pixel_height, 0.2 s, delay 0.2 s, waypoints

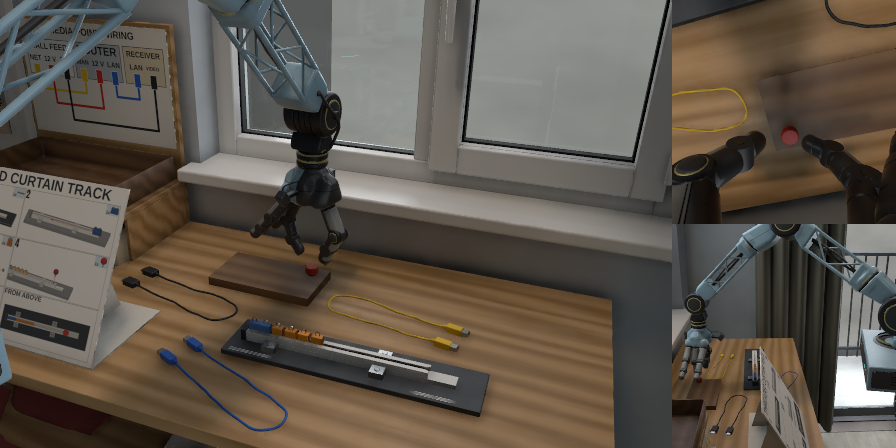R -40 580 1135, -1 100 -1, -80 0 60, 40, tips 0 -33 175, 30 122 159, 0 31 178, -30 122 159. Camera 666, 1 42 91, 100 -1 0

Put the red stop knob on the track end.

R311246082501499499499t500500500i500503497m500499501r500504497
